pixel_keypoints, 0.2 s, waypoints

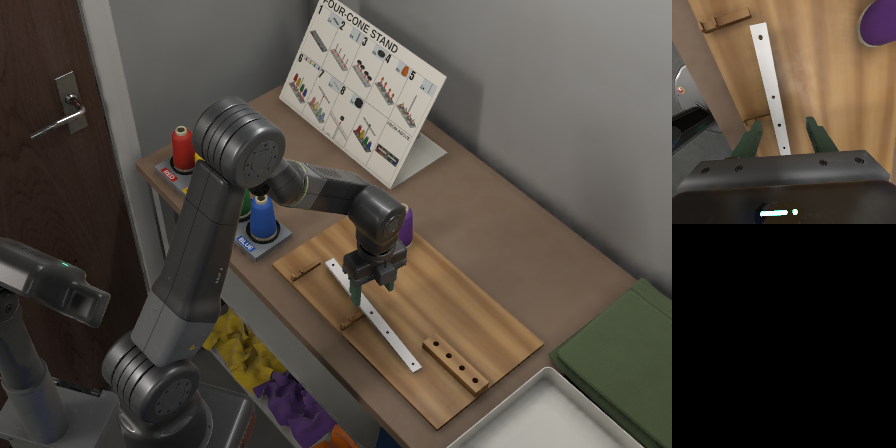R 70 128 1733, -2 65 76, 87 -37 33, 63. Base. Camera 1469, 1 -65 -76

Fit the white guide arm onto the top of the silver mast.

R540548504519620504555593504 B500500500
